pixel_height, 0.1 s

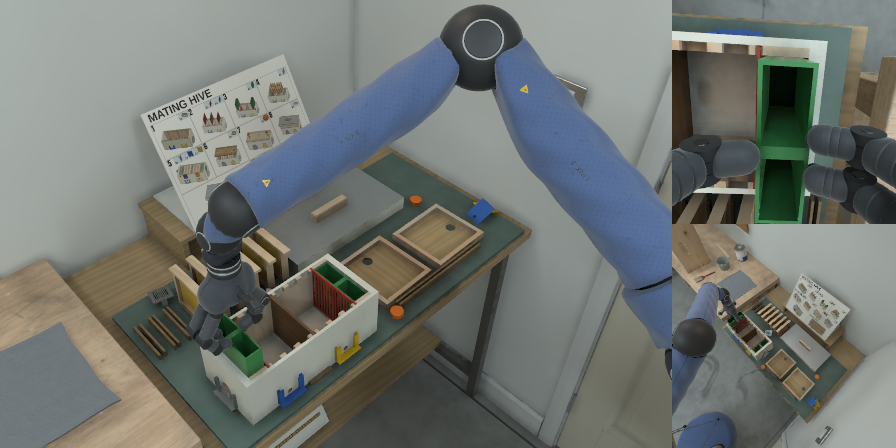R -203 993 802, -3 100 -1, -73 -3 -68, 30, tips 0 -28 159, 15 25 160, -15 25 161. Base. Camera 1189, -1 66 75, 100 1 0

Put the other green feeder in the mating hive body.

R234344165500500500485t500506497i500495498m500495498 B500500500
